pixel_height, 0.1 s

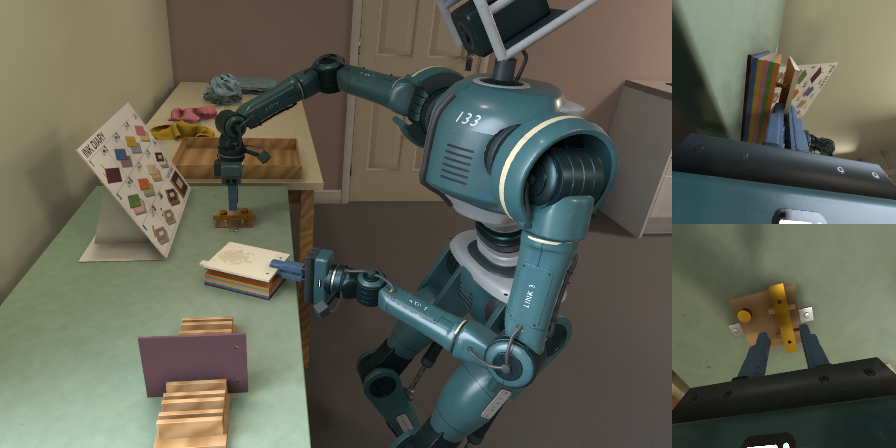R -242 542 1181, -1 100 0, 12 0 -99, 40. L -98 558 895, -95 0 30, 0 -100 -1, 4. Base. Camera 604, 2 45 89, 100 -5 0

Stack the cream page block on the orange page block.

R233201063 L275266045500500500515
